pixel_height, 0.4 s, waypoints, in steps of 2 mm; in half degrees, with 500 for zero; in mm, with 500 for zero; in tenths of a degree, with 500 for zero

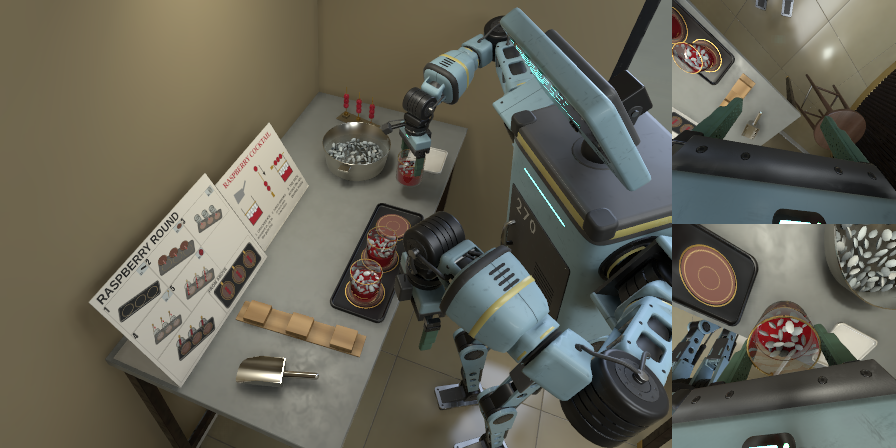R 236 983 1157, 1 100 0, -32 1 95, 81. L 153 781 496, -1 100 0, 19 0 -98, 110. Base. Camera 1970, 1 74 68, 100 -1 0

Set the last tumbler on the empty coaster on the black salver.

R400190490500533500490 L414314594500500500500 B500500500
